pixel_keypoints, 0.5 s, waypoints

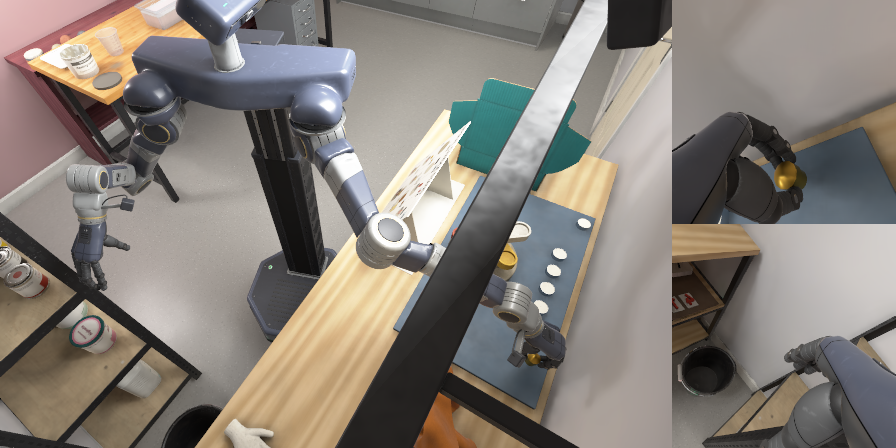R -577 110 980, 6 59 81, -22 79 -56, 96, tips 15 -12 123, 21 106 124, 4 106 125, -13 107 122, -28 104 102. L 480 326 914, 6 59 80, -94 -24 25, 23, tips 15 -27 124, 24 -65 125, 7 -65 125, -10 -41 57, -21 -40 52. Base. Camera 1021, -6 -59 -80

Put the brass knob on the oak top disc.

R252523500291534500266591500 L739596444709631446722630456t501487497i499506498m500506498r499499499l500498498
